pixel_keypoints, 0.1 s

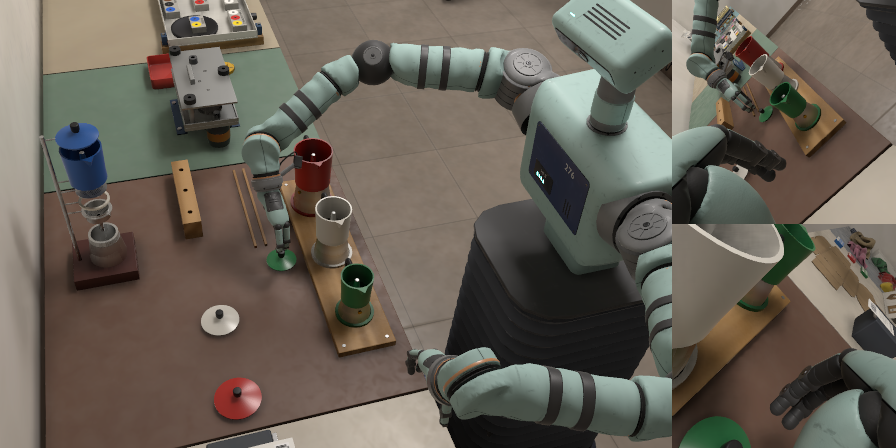R -120 32 1522, -4 71 71, 27 69 -67, 33, tips 13 17 104, 18 62 105, 3 62 105. L 140 251 1060, -4 71 70, 35 67 -65, 81, tips 12 7 104, 17 -86 105, 4 -87 106. Base. Camera 1177, 4 -71 -70

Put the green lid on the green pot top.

R443464506441510507447539504t500500500i500500500m500500500 L604679500t500500500i500500500m500500500 B500500500
